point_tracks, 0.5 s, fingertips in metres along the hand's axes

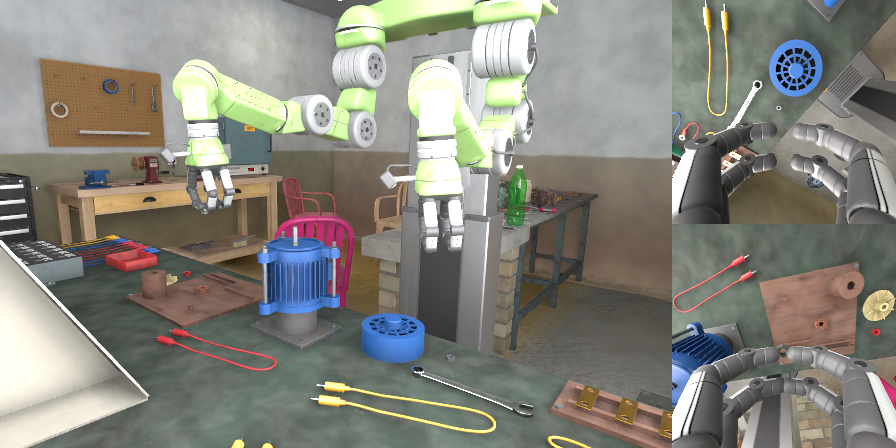R -257 -27 907, 5 97 23, -65 -15 75, 7, tips 18 -11 131, 18 11 130, -18 5 130, -18 -6 131. L 169 44 709, 7 98 18, 8 -19 98, 14, tips 19 15 130, 18 -15 130, -18 -15 131, -18 15 130. Base. Camera 356, 1 -98 -18
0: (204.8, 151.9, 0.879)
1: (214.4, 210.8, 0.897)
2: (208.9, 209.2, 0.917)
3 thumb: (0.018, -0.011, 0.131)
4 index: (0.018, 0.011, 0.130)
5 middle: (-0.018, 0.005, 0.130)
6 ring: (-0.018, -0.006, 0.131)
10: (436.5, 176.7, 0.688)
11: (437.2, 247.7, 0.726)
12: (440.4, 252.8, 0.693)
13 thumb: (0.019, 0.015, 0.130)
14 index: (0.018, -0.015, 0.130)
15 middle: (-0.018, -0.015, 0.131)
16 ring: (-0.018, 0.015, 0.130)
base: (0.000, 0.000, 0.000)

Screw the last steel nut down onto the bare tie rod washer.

0: (267.8, 148.5, 0.862)
1: (275.2, 207.7, 0.891)
2: (265.9, 207.3, 0.895)
3 thumb: (0.018, -0.008, 0.129)
4 index: (0.018, 0.005, 0.128)
5 middle: (-0.018, -0.001, 0.127)
6 ring: (-0.018, 0.000, 0.127)
10: (460.3, 247.2, 0.690)
11: (464.0, 315.5, 0.723)
12: (461.2, 323.1, 0.693)
13 thumb: (0.019, 0.015, 0.131)
14 index: (0.018, -0.015, 0.131)
